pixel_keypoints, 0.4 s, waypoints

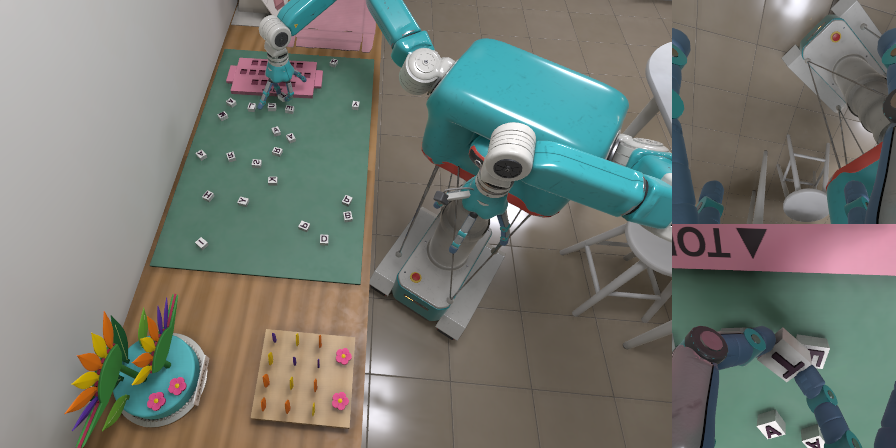R -168 -408 1313, -1 52 85, 69 62 -37, 22, tips 0 -16 123, 90 0 113, 0 19 123, -89 0 115. L 269 -4 835, -2 51 86, -82 -50 28, 126, tips 0 73 123, 73 0 123, 0 -73 123, -73 0 123. Base. Camera 983, 2 -51 -86

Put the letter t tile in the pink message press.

R432225542437269538437277540t500504498i500500500m500495498r496500496 L652444500600469500666523500 B500500500
